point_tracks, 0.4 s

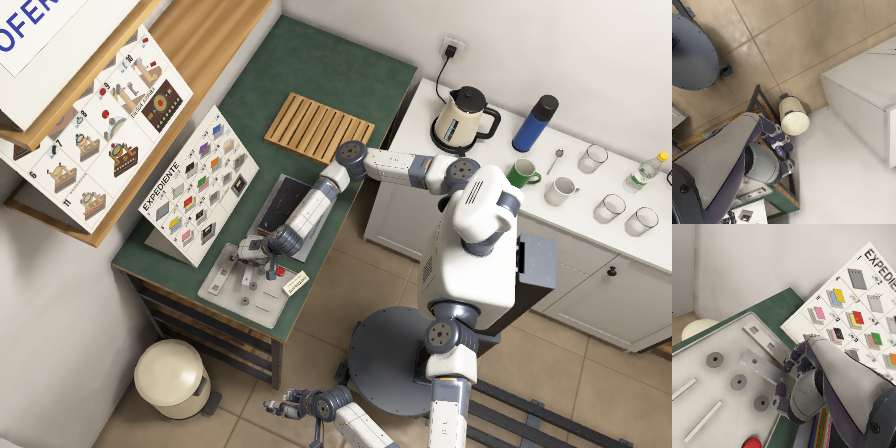R -262 123 1751, -10 44 89, -97 -22 0, 9, tips 18 30 107, 18 62 108, 6 46 63, -10 43 56, -22 41 51. L -172 474 1481, -96 -7 28, -21 -48 -85, 10, tips 15 -34 124, 24 -59 125, 7 -60 125, -10 -40 66, -21 -39 59. Camera 1703, 10 -45 -89
0: (248.7, 247.0, 1.645)
1: (254.5, 263.8, 1.751)
2: (245.4, 261.7, 1.751)
3: (0.018, 0.030, 0.107)
4: (0.018, 0.062, 0.108)
5: (0.006, 0.046, 0.063)
6: (-0.010, 0.043, 0.056)
7: (-0.022, 0.041, 0.051)
10: (312.8, 412.4, 1.447)
11: (267.4, 403.5, 1.468)
12: (271.0, 405.8, 1.494)
13: (0.015, -0.034, 0.124)
14: (0.024, -0.059, 0.125)
15: (0.007, -0.060, 0.125)
16: (-0.010, -0.040, 0.066)
17: (-0.021, -0.039, 0.059)

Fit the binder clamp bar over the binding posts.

0: (260.6, 226.3, 1.631)
1: (264.6, 242.7, 1.741)
2: (258.3, 244.6, 1.736)
3: (0.019, 0.039, 0.102)
4: (0.020, 0.052, 0.103)
6: (-0.011, 0.043, 0.056)
7: (-0.021, 0.041, 0.051)
10: (312.8, 412.1, 1.447)
11: (267.5, 403.3, 1.468)
12: (271.0, 405.6, 1.493)
15: (0.006, -0.060, 0.125)
16: (-0.010, -0.040, 0.065)
